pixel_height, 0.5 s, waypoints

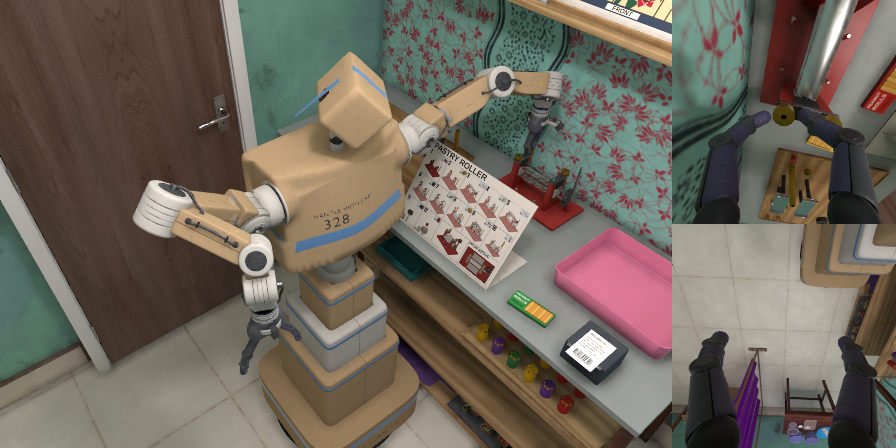R -167 1116 733, 0 100 0, 80 0 60, 126, tips 0 -74 146, 0 74 147. L 662 1181 1600, 2 100 4, -61 4 -79, 31, tips 0 24 146, 0 -23 146. Base. Camera 1345, -1 69 72, 100 2 0

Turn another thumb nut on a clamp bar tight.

R270351229 L530147163500527500488t500493500i500506500 B500500500
